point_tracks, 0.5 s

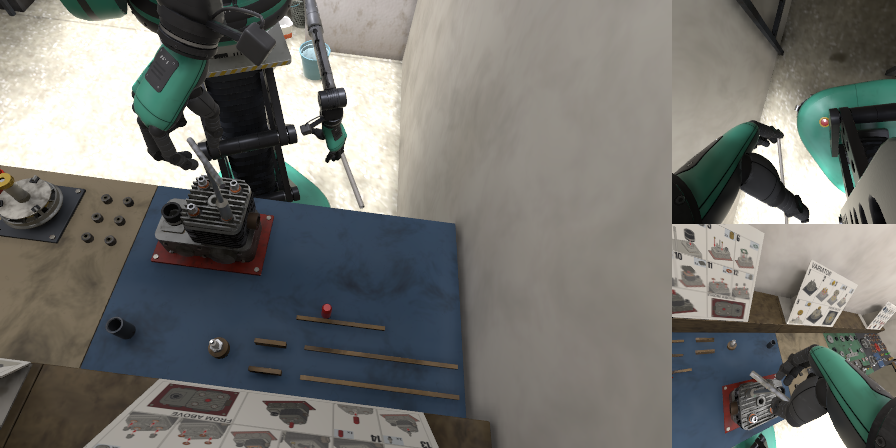R -185 -101 491, 5 39 92, -75 62 -23, 24, tips 15 27 124, 24 66 126, 7 66 125, -10 40 66, -21 39 60. L -55 -252 1150, -49 -7 87, -57 -73 -37, 96, tips 15 12 123, 21 -106 124, 4 -106 125, -13 -107 122, -28 -104 102. Base. Camera 1522, 6 -48 -87
0: (154.1, 81.5, 0.381)
1: (212.3, 138.9, 0.496)
2: (184.8, 157.6, 0.486)
3: (0.015, 0.027, 0.124)
4: (0.024, 0.066, 0.126)
5: (0.007, 0.066, 0.125)
6: (-0.010, 0.040, 0.066)
7: (-0.021, 0.039, 0.060)
10: (336.1, 138.4, 1.045)
11: (306.6, 128.3, 1.128)
12: (328.1, 158.1, 1.172)
13: (0.015, 0.012, 0.123)
14: (0.021, -0.106, 0.124)
15: (0.004, -0.106, 0.125)
16: (-0.013, -0.107, 0.122)
17: (-0.028, -0.104, 0.102)
base: (0.000, 0.000, 0.000)

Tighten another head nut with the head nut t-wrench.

0: (158.9, 94.8, 0.393)
1: (216.4, 148.4, 0.508)
2: (188.7, 165.5, 0.499)
7: (-0.022, 0.039, 0.059)
10: (336.0, 138.4, 1.045)
11: (306.6, 128.3, 1.128)
12: (328.0, 158.1, 1.172)
